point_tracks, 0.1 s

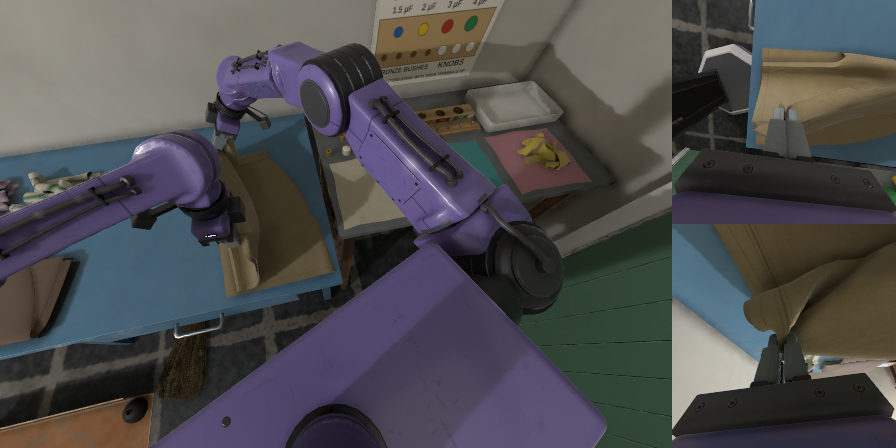R -331 -230 686, -57 40 71, 20 92 -35, 9. L -207 28 488, -6 48 87, -21 -86 46, 4. Base. Head -35 62. Camera 1434, 0 -47 -88
0: (228.4, 109.9, 0.600)
1: (217.0, 137.0, 0.691)
2: (217.3, 145.2, 0.681)
10: (207.6, 204.0, 0.383)
11: (231.0, 231.8, 0.493)
12: (231.2, 242.6, 0.482)
base: (0.000, 0.000, 0.000)
head: (-0.611, 1.081)

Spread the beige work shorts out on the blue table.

0: (237.4, 113.1, 0.614)
1: (224.2, 140.1, 0.702)
2: (224.6, 146.9, 0.693)
10: (232.9, 207.2, 0.402)
11: (246.0, 234.4, 0.510)
12: (246.4, 243.6, 0.501)
